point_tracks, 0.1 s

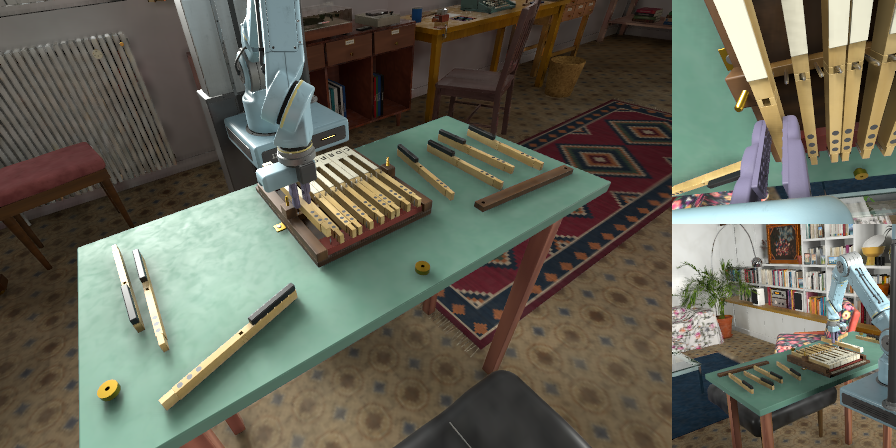R -64 -51 699, 8 78 62, 85 -38 37, 11. Base. Camera 479, -8 -77 -63
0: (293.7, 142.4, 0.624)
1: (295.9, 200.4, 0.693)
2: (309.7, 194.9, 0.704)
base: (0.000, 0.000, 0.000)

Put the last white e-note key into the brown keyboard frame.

0: (294.1, 145.0, 0.627)
1: (298.8, 201.4, 0.698)
2: (307.6, 197.9, 0.705)
